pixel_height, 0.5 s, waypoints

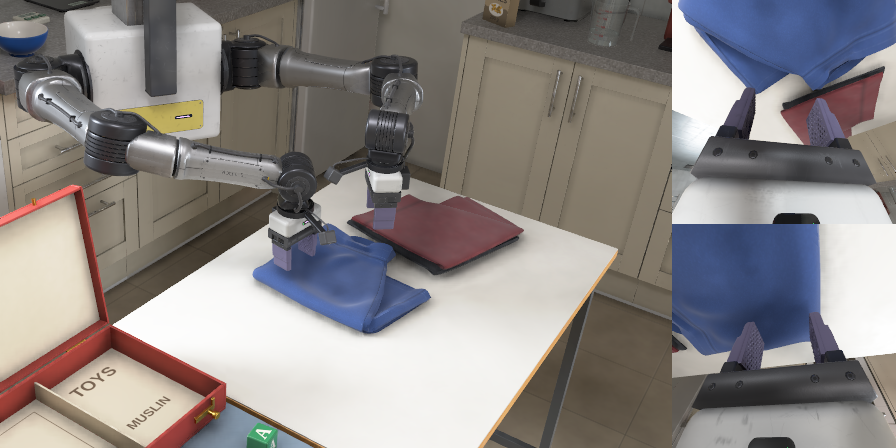R -6 895 1439, 5 100 6, -65 8 -75, 58. L 151 798 1457, 3 100 6, -13 -5 99, 65. Base. Camera 969, 4 50 87, 100 -8 0

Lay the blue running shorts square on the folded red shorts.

R278259069504492496503 L357276091507568502500 B500500500
